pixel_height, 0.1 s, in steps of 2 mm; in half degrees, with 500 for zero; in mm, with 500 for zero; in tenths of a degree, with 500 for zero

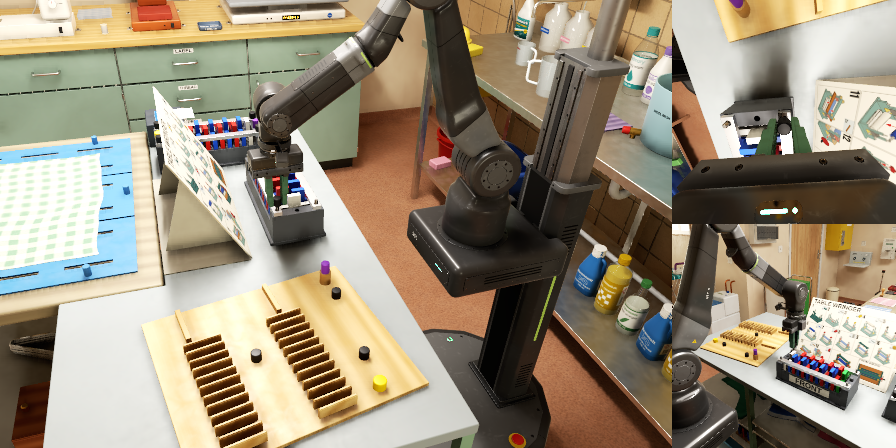R -113 669 1060, 0 100 0, -94 0 -34, 19. Base. Camera 1630, 2 57 82, 100 -3 0

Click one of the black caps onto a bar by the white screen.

R276202476500500500481 B500500500
